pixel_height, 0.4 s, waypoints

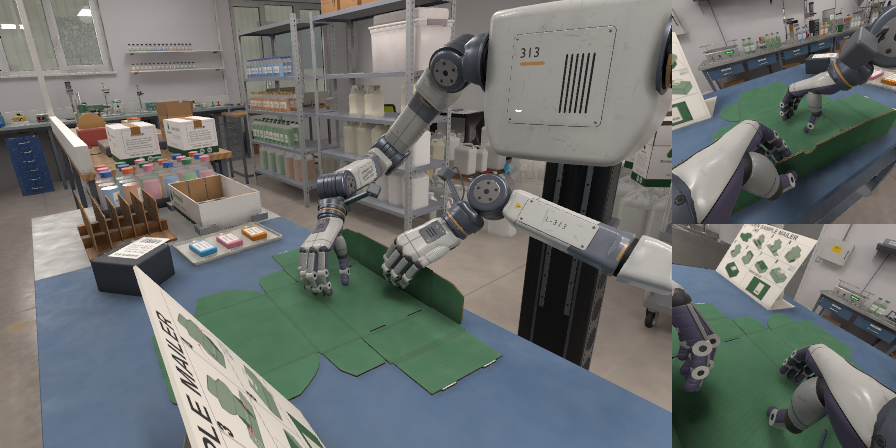R -21 405 744, 17 94 -30, -54 -17 -82, 51, tips 15 14 124, 21 80 125, 4 80 125, -12 81 122, -28 83 109. L 109 377 740, -28 88 39, 90 9 43, 21, tips 16 -31 123, 21 -65 125, 4 -68 125, -12 -65 122, -27 -66 109. Base. Camera 428, -2 35 94, 100 5 0

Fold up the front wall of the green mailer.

R335288010499500500508t493492500i500500500m500499500r500501500l500500500 L401269048500500499484t500489497i500507498m500505499r500503500l500504500 B500500500
